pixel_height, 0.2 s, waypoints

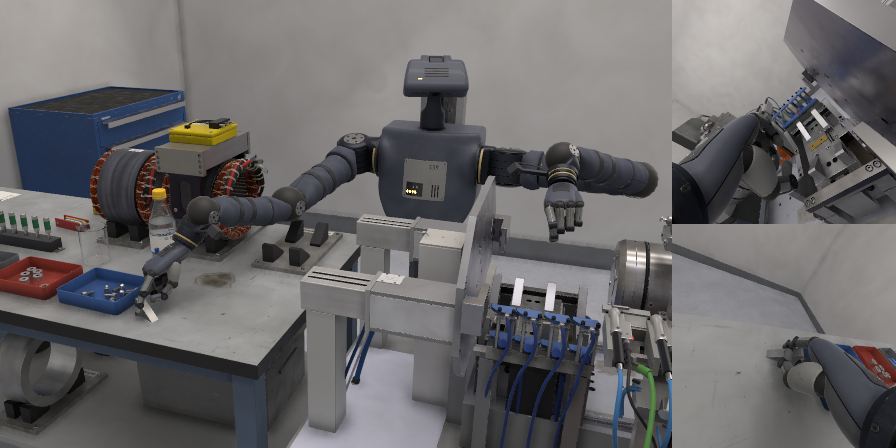R -379 657 1230, -1 99 -17, -81 -10 -57, 0, tips 33 78 95, 29 110 121, 5 40 63, -10 37 59, -22 38 55. L 451 500 1197, -2 92 -40, 34 39 86, 13, tips 18 -27 106, 17 -67 108, 6 -43 74, -10 -40 66, -22 -40 59. Camera 668, 0 36 93, 100 0 0

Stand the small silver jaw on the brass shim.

R166303011502500498500t500501500i499499500m500500500r500500500l501500500 L553243168500500500499t500500500i500500500m500500500r500500499l500500500
